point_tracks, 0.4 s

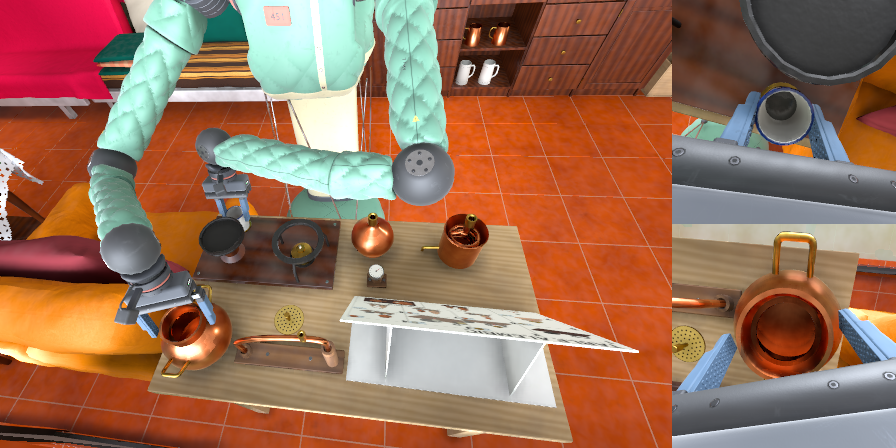R -322 210 671, 14 80 58, -98 21 -6, 110. L -281 -21 903, 7 81 58, -100 3 8, 50. Camera 762, -8 -58 -81
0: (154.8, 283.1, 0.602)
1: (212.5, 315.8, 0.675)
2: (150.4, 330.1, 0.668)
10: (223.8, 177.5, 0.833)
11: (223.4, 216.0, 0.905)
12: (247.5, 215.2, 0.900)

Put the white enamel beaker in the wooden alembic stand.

0: (154.9, 283.7, 0.602)
1: (205.4, 317.9, 0.674)
2: (157.7, 329.0, 0.669)
10: (223.9, 177.6, 0.834)
11: (219.7, 216.2, 0.907)
12: (251.3, 215.1, 0.900)
